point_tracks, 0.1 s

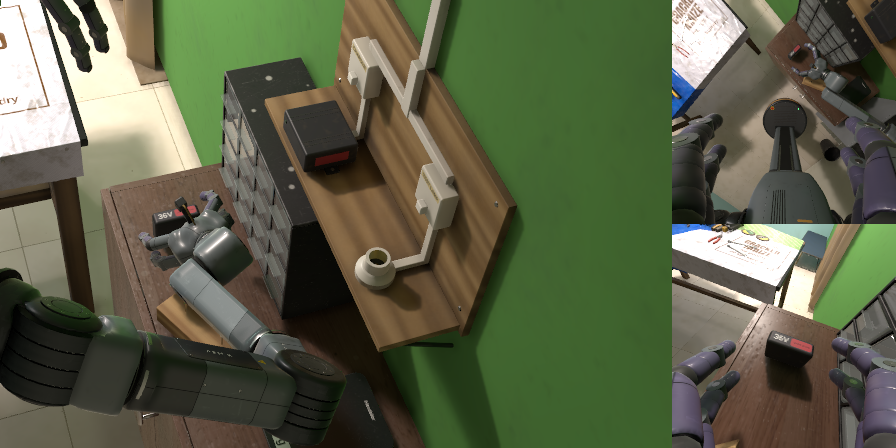R -299 5 2047, -41 -19 89, 79 -56 24, 122, tips 22 -71 176, 22 70 176, -22 70 176, -22 -70 176. L -413 -269 1464, -10 62 78, 91 38 -18, 151, tips 22 88 176, 22 -88 176, -22 -88 176, -22 88 176. Camera 1748, 10 -61 -78
0: (198.6, 237.8, 1.940)
1: (149.9, 246.0, 2.029)
2: (210.5, 205.1, 2.064)
3: (0.022, -0.071, 0.176)
4: (0.022, 0.070, 0.176)
5: (-0.022, 0.070, 0.176)
6: (-0.022, -0.070, 0.176)
10: (25.6, -41.5, 1.371)
11: (90.3, 50.2, 1.449)
12: (-16.0, 7.7, 1.480)
13: (0.022, 0.088, 0.176)
14: (0.022, -0.088, 0.176)
15: (-0.022, -0.088, 0.176)
16: (-0.022, 0.088, 0.176)

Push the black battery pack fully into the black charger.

0: (202.3, 248.8, 1.948)
1: (150.1, 245.5, 2.032)
2: (215.4, 212.4, 2.069)
4: (0.022, 0.071, 0.176)
5: (-0.022, 0.071, 0.176)
6: (-0.022, -0.071, 0.176)
10: (25.5, -41.6, 1.371)
11: (90.1, 50.1, 1.449)
12: (-16.2, 7.6, 1.480)
